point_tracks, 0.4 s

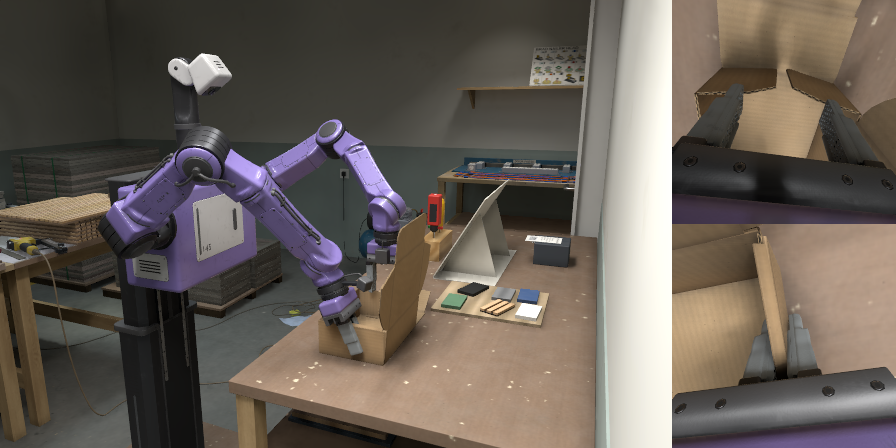R 47 269 1208, 38 92 4, -42 22 -88, 13. L 134 164 1401, 4 97 22, 89 7 -45, 78. Base. Camera 574, -1 -97 -23
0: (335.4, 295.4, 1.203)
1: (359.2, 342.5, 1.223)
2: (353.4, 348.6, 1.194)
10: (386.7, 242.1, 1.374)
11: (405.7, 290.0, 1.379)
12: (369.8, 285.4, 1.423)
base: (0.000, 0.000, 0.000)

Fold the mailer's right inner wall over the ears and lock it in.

0: (336.7, 301.7, 1.206)
1: (360.3, 348.6, 1.226)
2: (354.8, 354.7, 1.198)
10: (388.6, 247.0, 1.376)
11: (406.6, 295.2, 1.382)
12: (370.6, 289.6, 1.425)
